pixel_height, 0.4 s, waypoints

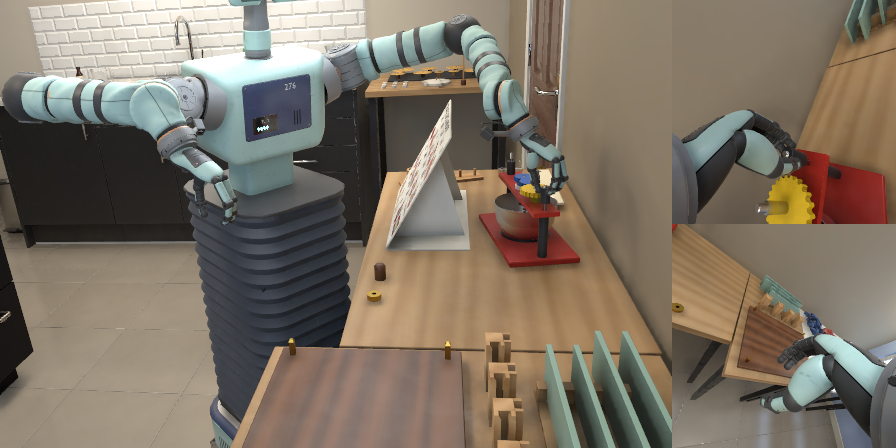R -225 353 981, 0 100 0, 76 0 -65, 46, tips 12 10 105, 20 68 106, 5 69 105. L 397 437 1235, 3 100 -1, -77 3 64, 12, tips 13 -26 105, 20 -50 105, 5 -52 106. Base. Camera 605, -3 36 93, 100 7 0

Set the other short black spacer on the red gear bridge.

R214213252500500500501t500500500i500500500m500499500 L544195153500500500488t499492498i500503499m500506498 B500500500
